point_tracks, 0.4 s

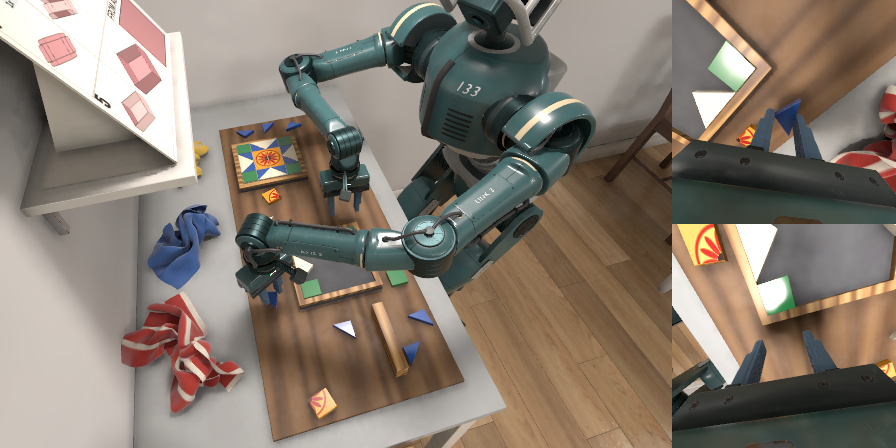R 21 -40 1039, 1 64 77, -97 18 -14, 53. L -141 152 897, 1 64 77, -67 57 -47, 27. Base. Camera 842, -1 -64 -77
0: (343.5, 172.4, 0.947)
1: (357.0, 204.6, 1.044)
2: (329.2, 209.7, 1.034)
10: (262.5, 261.2, 0.805)
11: (262.3, 299.3, 0.886)
12: (278.3, 285.3, 0.908)
base: (0.000, 0.000, 0.000)

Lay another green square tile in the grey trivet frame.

0: (334.9, 144.5, 1.011)
1: (348.5, 178.4, 1.106)
2: (321.8, 181.1, 1.100)
10: (283.5, 248.4, 0.819)
11: (280.8, 282.0, 0.909)
12: (297.4, 278.8, 0.914)
